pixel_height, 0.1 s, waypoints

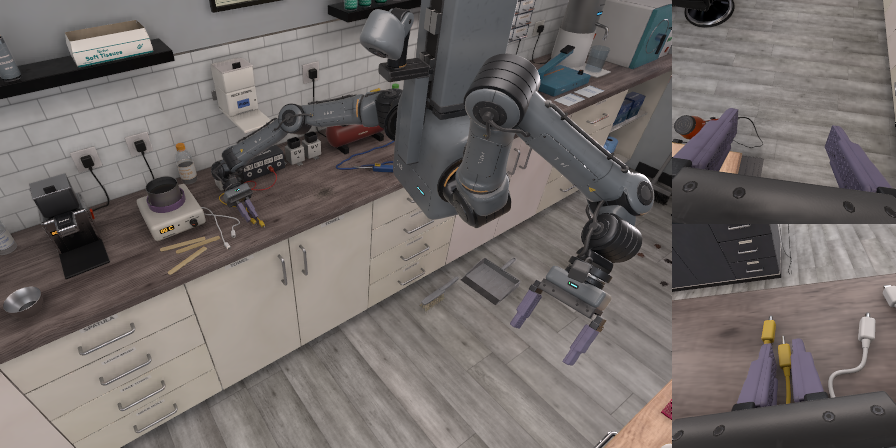R -332 1027 1240, 52 57 -63, -77 0 -64, 20. L 355 660 449, -50 74 -46, -55 14 82, 94. Base. Camera 1047, -1 65 76, 100 2 0

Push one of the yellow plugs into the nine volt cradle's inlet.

R250216020500500500480 L542338387 B499500500
